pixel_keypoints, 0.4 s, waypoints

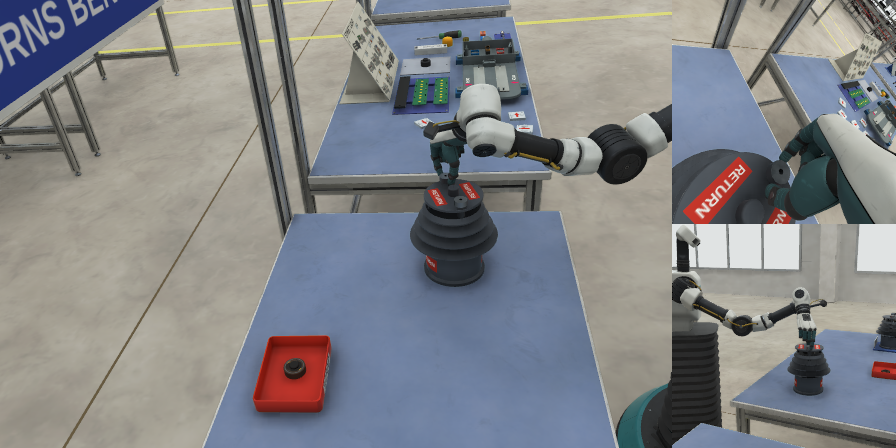R 244 -108 1362, 12 82 56, -42 -46 78, 17, tips 16 25 124, 15 70 126, 7 44 63, -10 43 57, -22 42 52. Base. Camera 923, -12 -82 -56

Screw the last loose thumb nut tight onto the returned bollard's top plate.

R607353501618426508599426495t499495500i500503500m500500509r500496506l500499504
